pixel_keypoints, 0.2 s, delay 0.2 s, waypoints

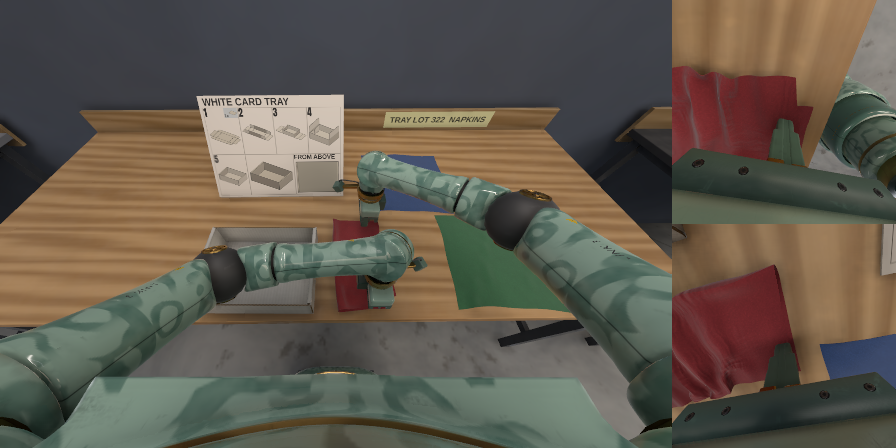R 87 -6 690, -1 59 81, 1 -81 59, 0. L 90 176 559, 0 59 81, 0 81 -59, 0. Base. Head 0 54. Camera 571, 0 -58 -81

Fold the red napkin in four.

R532452516527497510527486518 L542586479535622478533605486 B500500500
